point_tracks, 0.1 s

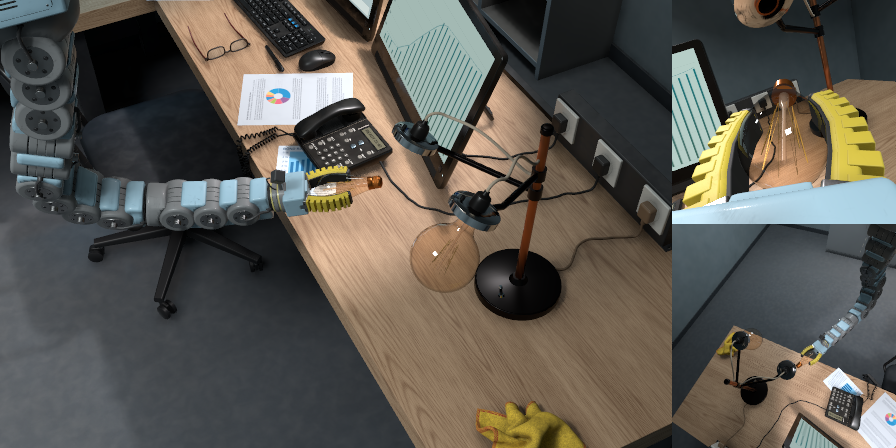R 26 -78 1878, 98 -14 -12, 3 76 -65, 50. Base. Camera 1541, -3 -68 -73
0: (290.5, 193.5, 1.892)
1: (347.0, 173.1, 1.901)
2: (348.2, 197.8, 1.855)
base: (0.000, 0.000, 0.000)

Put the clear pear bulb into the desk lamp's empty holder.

0: (294.2, 201.4, 1.890)
1: (347.1, 173.6, 1.891)
2: (351.0, 195.2, 1.851)
